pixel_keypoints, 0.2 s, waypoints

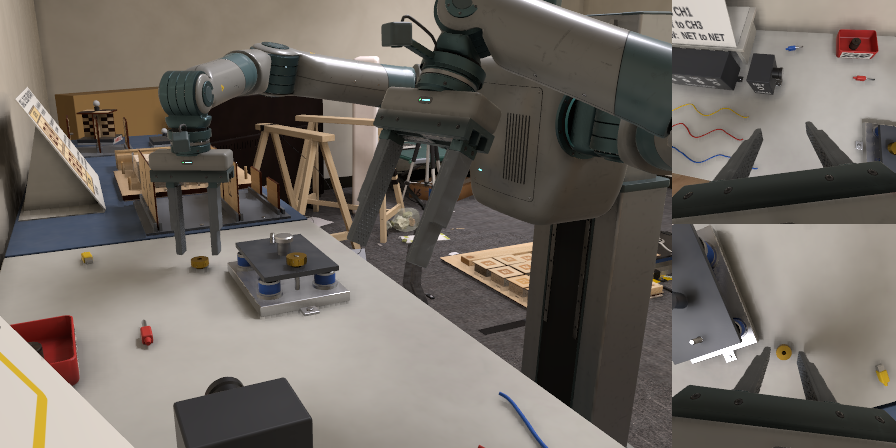R -237 39 1025, 1 96 29, -100 -1 7, 50. L 55 20 628, -36 93 -3, -63 -22 74, 80. Base. Camera 371, -1 -96 -29

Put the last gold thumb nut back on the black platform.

R358439502 L590369500 B500500500
